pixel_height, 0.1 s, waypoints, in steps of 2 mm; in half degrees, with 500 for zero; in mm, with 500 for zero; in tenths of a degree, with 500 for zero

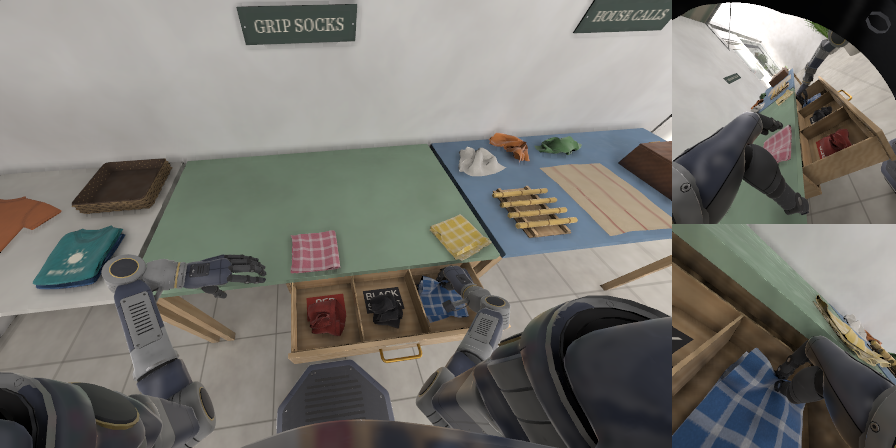R 390 788 345, -4 96 27, -11 -27 96, 0, tips 14 38 125, 22 50 126, 9 53 128, -13 47 122, -27 49 110. L -248 573 235, 41 91 11, -88 42 -22, 96, tips 15 18 120, 21 -108 123, 4 -112 122, -12 -113 118, -28 -110 98. Base. Camera 1491, 0 79 61, 100 0 0

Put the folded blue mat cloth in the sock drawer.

R439279349503500500500t506535483i496482491m495485492r500500500l500500500 L242285459500500500500t500500500i500496497m500500500r500500500l500500500 B500500500
